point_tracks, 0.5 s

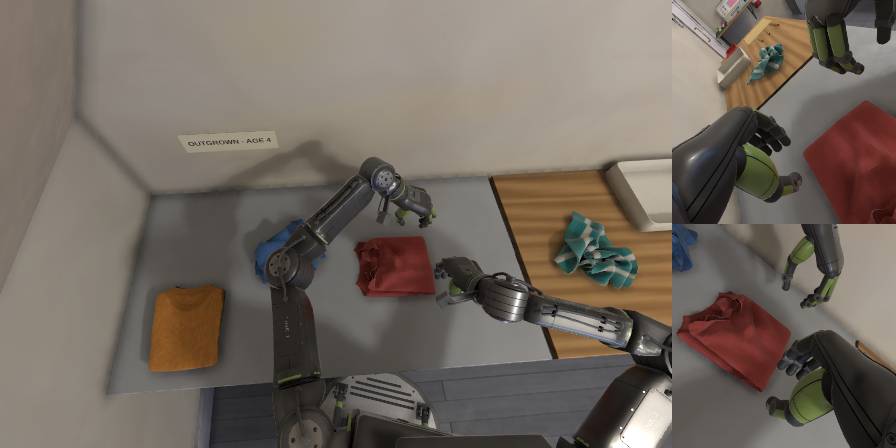R 268 153 802, -6 52 85, -12 -85 51, 37, tips 15 21 124, 21 73 126, 4 73 125, -13 73 122, -28 75 109. L 210 -4 884, 7 47 88, -99 -5 11, 37, tips 15 -21 124, 21 -73 125, 4 -73 125, -12 -73 121, -28 -75 109. Base. Camera 920, 0 -46 -89
0: (461.4, 264.4, 0.699)
1: (445.9, 295.2, 0.787)
2: (439.2, 273.5, 0.816)
3: (0.015, 0.021, 0.124)
4: (0.021, 0.073, 0.126)
5: (0.004, 0.073, 0.125)
6: (-0.013, 0.073, 0.122)
7: (-0.028, 0.075, 0.109)
10: (418.1, 198.1, 0.779)
11: (400.9, 221.1, 0.887)
12: (421.9, 222.1, 0.881)
13: (0.015, -0.021, 0.124)
14: (0.021, -0.073, 0.125)
15: (0.004, -0.073, 0.125)
16: (-0.012, -0.073, 0.121)
17: (-0.028, -0.075, 0.109)
base: (0.000, 0.000, 0.000)

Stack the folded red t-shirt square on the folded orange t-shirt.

0: (464.4, 265.0, 0.714)
1: (441.0, 292.1, 0.805)
2: (442.6, 270.9, 0.833)
3: (0.015, 0.020, 0.124)
5: (0.004, 0.074, 0.125)
10: (432.4, 200.9, 0.789)
11: (411.7, 223.1, 0.897)
12: (432.4, 224.3, 0.893)
14: (0.021, -0.072, 0.125)
15: (0.004, -0.073, 0.126)
16: (-0.013, -0.073, 0.121)
17: (-0.027, -0.075, 0.109)
